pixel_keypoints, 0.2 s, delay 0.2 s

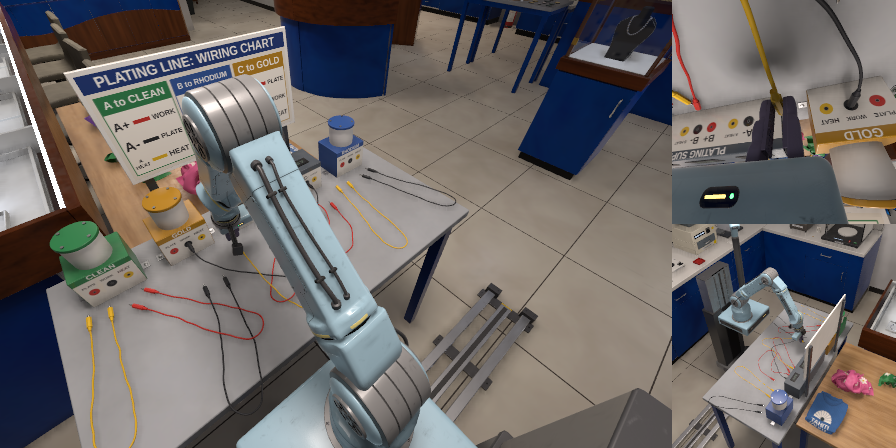R -291 32 831, -18 52 84, -77 46 -45, 11. Base. Camera 714, 0 -69 -73

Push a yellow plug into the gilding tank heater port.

R362497501374529498367534503 B500500500
